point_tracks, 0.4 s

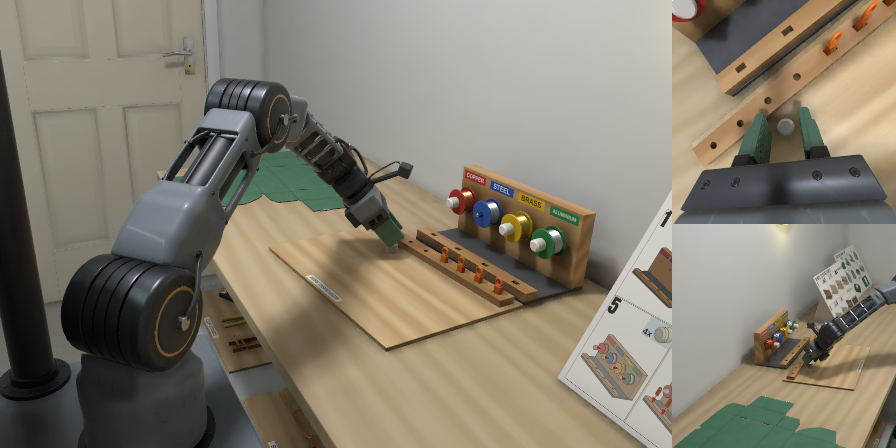R 111 18 1228, 62 73 28, 0 37 -93, 36. Base. Camera 1314, 2 -93 -37
0: (353.9, 186.7, 1.194)
1: (390.3, 226.8, 1.254)
2: (392.6, 237.5, 1.202)
base: (0.000, 0.000, 0.000)

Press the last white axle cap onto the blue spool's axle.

0: (354.5, 196.7, 1.202)
1: (390.7, 236.0, 1.262)
2: (393.0, 247.1, 1.210)
